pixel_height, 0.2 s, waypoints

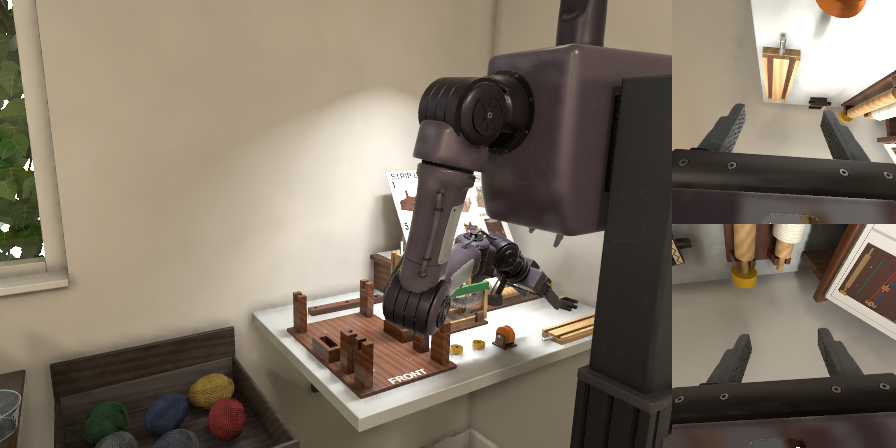R 622 340 1419, 18 73 66, -68 -39 62, 70. L 482 414 1098, 64 65 40, -52 -2 86, 80. Base. Camera 537, 0 21 98, 100 0 0

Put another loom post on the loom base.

R544235196 L550303098499502499500 B500500500
